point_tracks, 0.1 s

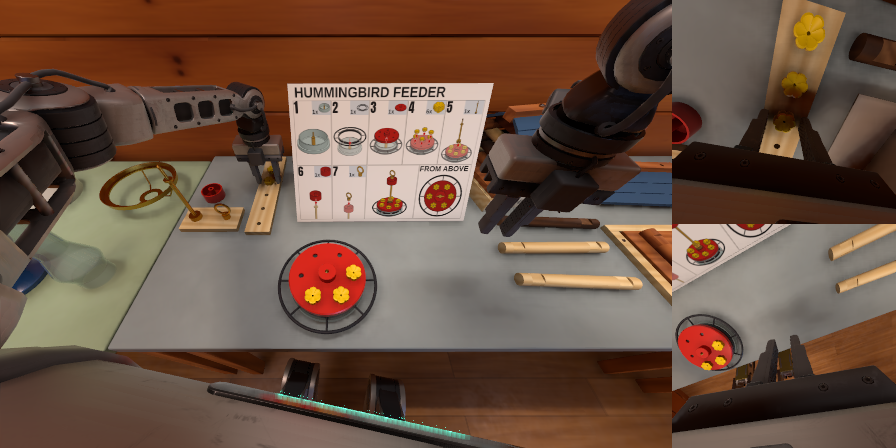R 228 2 316, 0 63 78, 98 14 -11, 19. L -191 -128 634, 0 62 78, 100 0 1, 43. Base. Head 10 52. Camera 446, 0 -62 -78
0: (565.3, 148.9, 0.222)
1: (482.5, 222.2, 0.318)
2: (511.8, 226.0, 0.314)
10: (255.8, 138.6, 0.540)
11: (278.7, 177.5, 0.634)
12: (256.3, 177.6, 0.633)
base: (0.000, 0.000, 0.000)
head: (0.168, 0.901)

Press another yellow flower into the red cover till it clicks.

0: (565.1, 148.7, 0.223)
1: (482.3, 222.1, 0.318)
2: (511.7, 225.9, 0.314)
10: (255.8, 138.5, 0.539)
11: (278.7, 177.4, 0.633)
12: (256.3, 177.5, 0.633)
head: (0.167, 0.899)
